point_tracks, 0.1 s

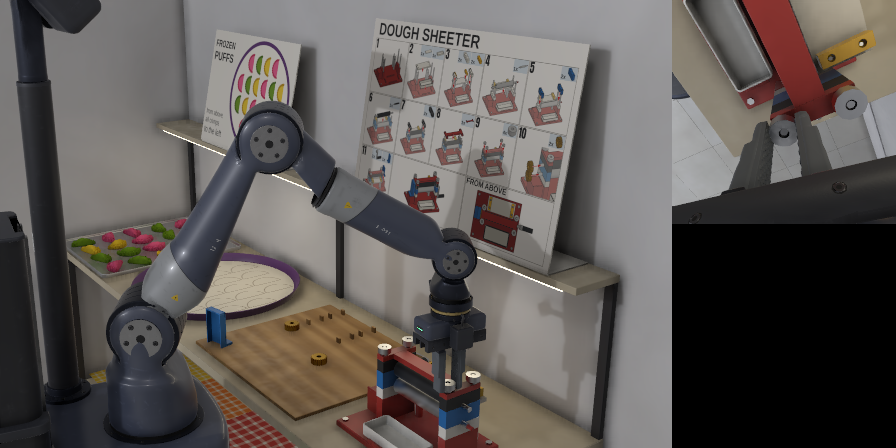R 184 260 1507, 0 95 30, 90 -14 42, 22. Base. Camera 1669, 0 -95 -31
0: (449.3, 313.7, 1.470)
1: (435.9, 383.9, 1.498)
2: (457.8, 378.4, 1.516)
base: (0.000, 0.000, 0.000)

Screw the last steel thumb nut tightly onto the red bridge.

0: (449.1, 313.8, 1.471)
1: (435.5, 380.6, 1.509)
2: (457.8, 381.4, 1.506)
